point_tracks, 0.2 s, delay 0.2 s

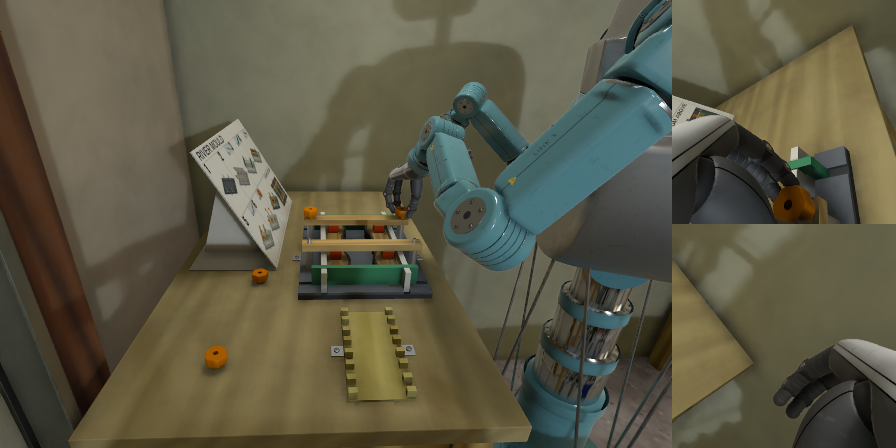R 294 -180 1094, -2 91 42, -26 -41 87, 47, tips 15 15 124, 21 78 125, 4 78 126. L 162 -35 890, -2 91 42, 54 36 -76, 26, tips 15 -25 124, 21 -66 125, 4 -66 125. Base. Camera 431, 2 -91 -41
0: (438.5, 122.2, 1.044)
1: (438.7, 166.1, 1.065)
2: (427.5, 160.1, 1.124)
3: (0.015, 0.015, 0.124)
4: (0.021, 0.078, 0.125)
5: (0.004, 0.078, 0.126)
10: (406.0, 160.5, 0.840)
11: (407.8, 211.8, 0.873)
12: (394.9, 205.6, 0.908)
13: (0.015, -0.025, 0.124)
14: (0.021, -0.066, 0.125)
15: (0.004, -0.066, 0.125)
base: (0.000, 0.000, 0.000)

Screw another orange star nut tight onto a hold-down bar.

0: (438.5, 122.2, 1.044)
1: (438.7, 166.2, 1.065)
2: (427.5, 160.1, 1.124)
3: (0.014, 0.015, 0.124)
10: (406.0, 160.9, 0.841)
11: (403.1, 211.4, 0.877)
12: (399.5, 206.7, 0.905)
13: (0.018, -0.057, 0.112)
14: (0.020, -0.044, 0.117)
15: (0.004, -0.055, 0.121)
